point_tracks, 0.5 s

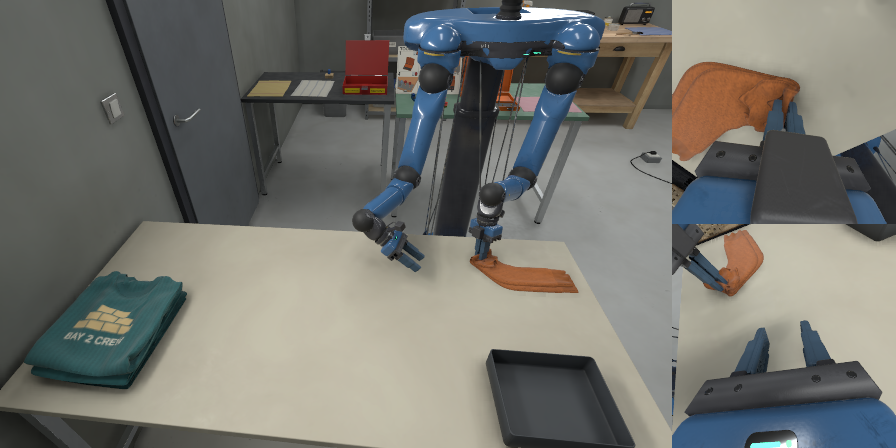R 267 124 1208, 79 61 5, -39 58 -72, 45. L 500 106 1275, 1 90 44, -50 -37 78, 8. Base. Camera 907, -3 -79 -62
0: (387.7, 238.8, 1.201)
1: (418.8, 254.5, 1.231)
2: (414.2, 267.5, 1.184)
10: (485.7, 222.4, 1.222)
11: (476.6, 252.0, 1.286)
12: (483.2, 255.5, 1.264)
base: (0.000, 0.000, 0.000)

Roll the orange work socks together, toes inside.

10: (486.1, 223.2, 1.221)
11: (477.0, 252.7, 1.285)
12: (483.7, 256.3, 1.262)
